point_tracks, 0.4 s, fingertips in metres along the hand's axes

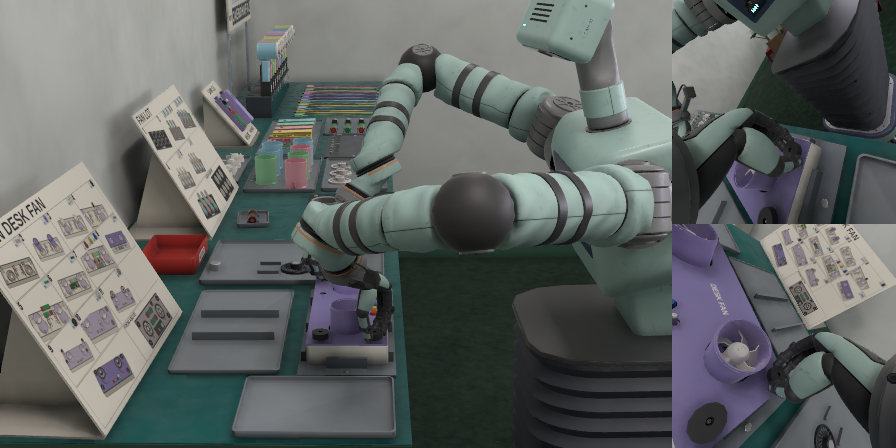R -13 83 1666, 2 96 29, -92 13 -37, 16, tips 11 25 104, 20 53 105, 4 53 104. L 55 157 1420, 2 95 30, -59 25 -77, 16, tips 15 -25 104, 19 -54 106, 5 -52 105. Base. Camera 618, -1 -96 -29
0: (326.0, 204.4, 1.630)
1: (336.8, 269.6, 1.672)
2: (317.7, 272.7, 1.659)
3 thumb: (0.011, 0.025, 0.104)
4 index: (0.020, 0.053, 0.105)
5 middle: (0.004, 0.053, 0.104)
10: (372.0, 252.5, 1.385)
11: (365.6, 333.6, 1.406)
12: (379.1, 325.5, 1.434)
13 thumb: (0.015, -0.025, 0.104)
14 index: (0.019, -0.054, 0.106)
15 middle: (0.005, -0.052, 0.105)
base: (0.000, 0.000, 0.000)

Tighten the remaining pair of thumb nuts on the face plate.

0: (326.6, 203.9, 1.632)
1: (333.6, 270.3, 1.668)
2: (321.6, 271.2, 1.664)
3 thumb: (0.018, 0.046, 0.096)
4 index: (0.018, 0.041, 0.101)
5 middle: (0.005, 0.044, 0.101)
10: (373.0, 252.1, 1.385)
11: (368.1, 331.2, 1.413)
12: (378.1, 327.3, 1.427)
13 thumb: (0.013, -0.046, 0.096)
14 index: (0.018, -0.040, 0.101)
15 middle: (0.005, -0.043, 0.101)
